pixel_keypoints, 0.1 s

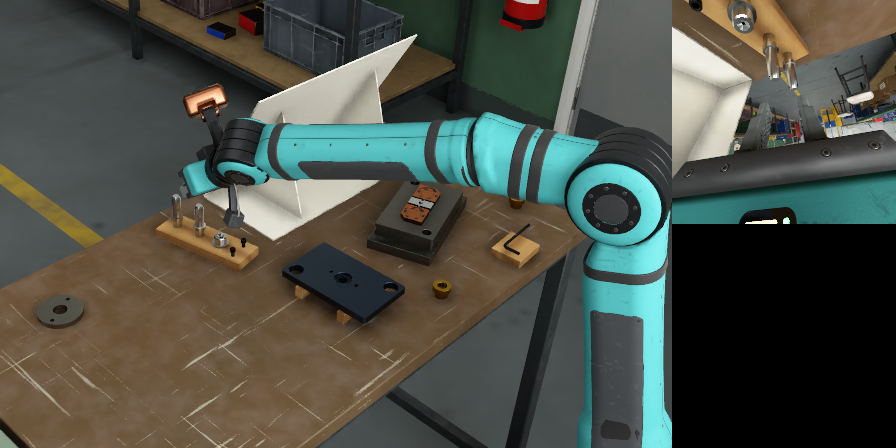R -235 -63 1602, -46 20 86, -81 30 -50, 33. Camera 1831, 6 -81 -58

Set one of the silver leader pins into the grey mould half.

R374416523356429519330444517
